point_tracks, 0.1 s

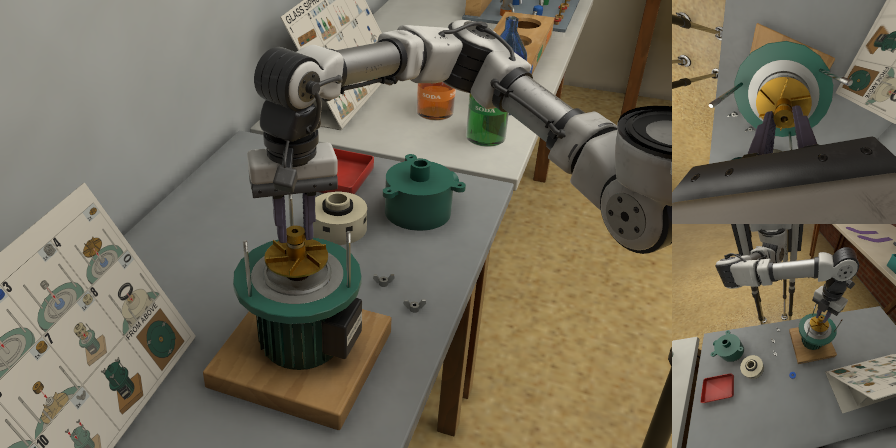R -56 9 1038, 1 82 57, -98 11 -16, 25. Base. Camera 845, -1 -82 -57
0: (290.8, 153.0, 0.971)
1: (310.5, 227.7, 1.042)
2: (277.7, 231.5, 1.035)
base: (0.000, 0.000, 0.000)

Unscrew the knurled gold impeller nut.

0: (289.8, 152.7, 0.971)
1: (299.4, 226.8, 1.044)
2: (287.6, 232.0, 1.034)
